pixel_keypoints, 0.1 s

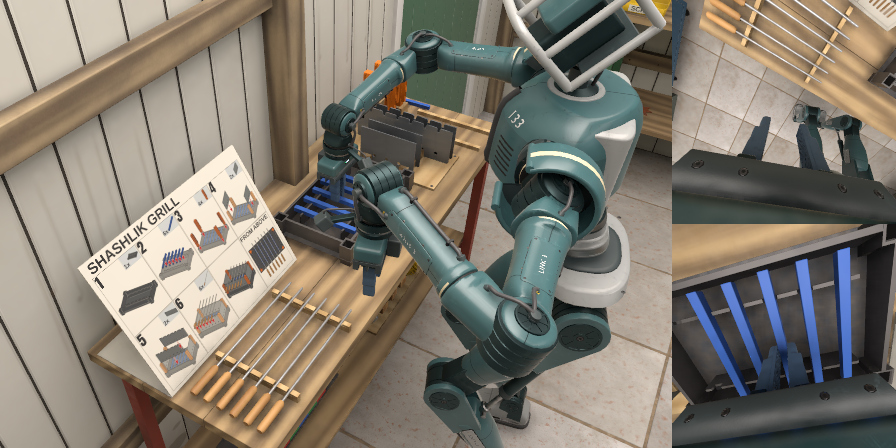R 4 -72 1549, -1 74 67, -51 57 -64, 11. L 63 96 1123, -1 75 67, 26 -64 72, 37. Base. Camera 1041, 0 -75 -67

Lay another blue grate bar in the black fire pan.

R501393500507445505494463495
